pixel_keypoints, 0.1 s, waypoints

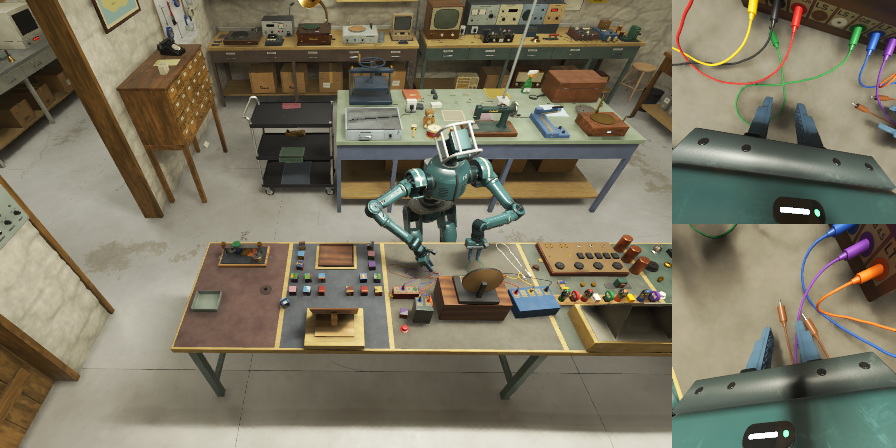R 555 252 2072, 57 67 47, -24 69 -69, 31. L 785 195 2028, 1 89 45, -100 0 2, 31. Base. Camera 2500, -2 -71 -71

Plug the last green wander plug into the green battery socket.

R588548507597562506596572506 L639522500631549500640549500 B500500500
